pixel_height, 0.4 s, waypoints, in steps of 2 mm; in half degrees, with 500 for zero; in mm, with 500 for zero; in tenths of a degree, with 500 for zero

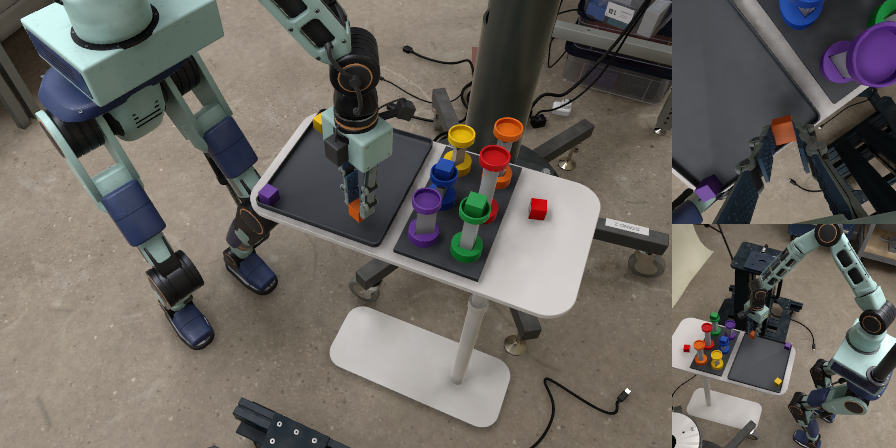R -2 745 624, 0 100 0, 65 0 -76, 26. Base. Camera 1519, -4 79 61, 100 6 0

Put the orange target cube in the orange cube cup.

R426139434500476500474 B500500500
